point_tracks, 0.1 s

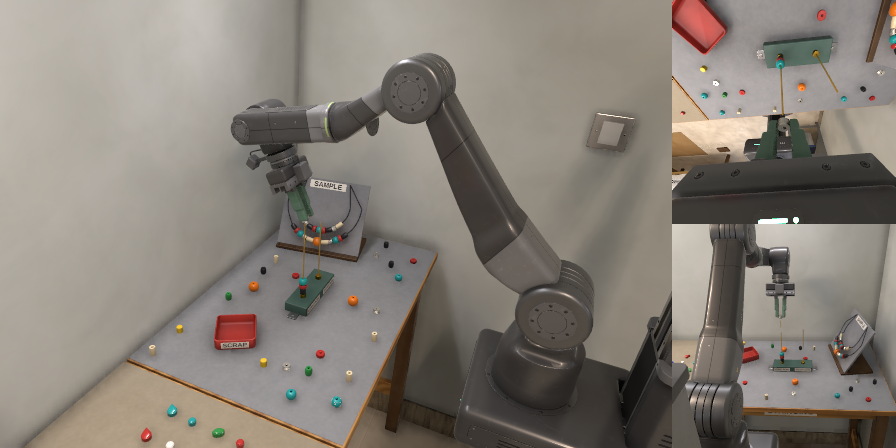R -69 -23 1093, 34 90 28, 40 -41 82, 16. Base. Camera 748, 5 -88 -47
0: (284.7, 163.1, 1.059)
1: (300.7, 215.8, 1.078)
2: (307.8, 209.6, 1.107)
base: (0.000, 0.000, 0.000)

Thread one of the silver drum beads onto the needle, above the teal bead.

0: (284.7, 165.5, 1.060)
1: (301.0, 217.7, 1.081)
2: (307.5, 212.0, 1.108)
